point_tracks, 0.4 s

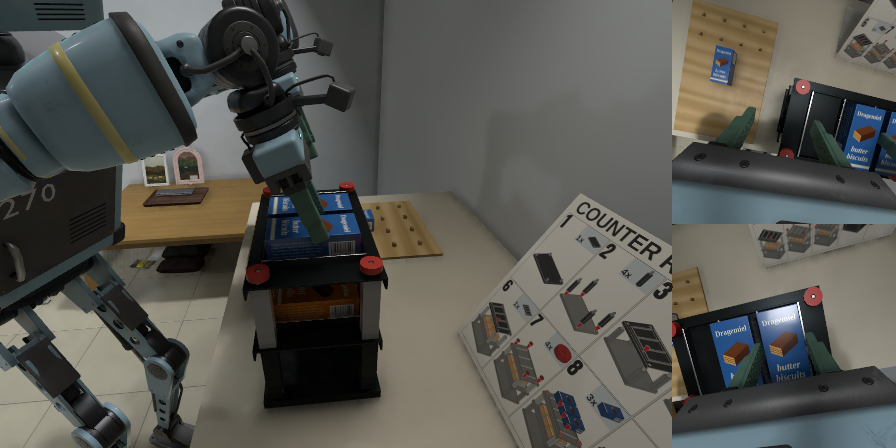R -25 -6 457, 36 80 48, 11 48 -87, 58. L -48 -141 628, 36 80 49, 10 48 -87, 77. Base. Camera 1307, -2 -88 -48
0: (274.1, 131.8, 0.399)
1: (313.9, 205.1, 0.490)
2: (317.4, 233.4, 0.423)
10: (278.4, 75.2, 0.570)
11: (309.0, 151.8, 0.586)
12: (307.0, 135.8, 0.670)
base: (0.000, 0.000, 0.000)

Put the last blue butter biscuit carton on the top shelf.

0: (271.5, 111.8, 0.388)
1: (312.6, 190.4, 0.480)
2: (316.0, 217.1, 0.412)
10: (287.5, 86.0, 0.599)
11: (315.4, 159.0, 0.615)
12: (312.8, 142.9, 0.699)
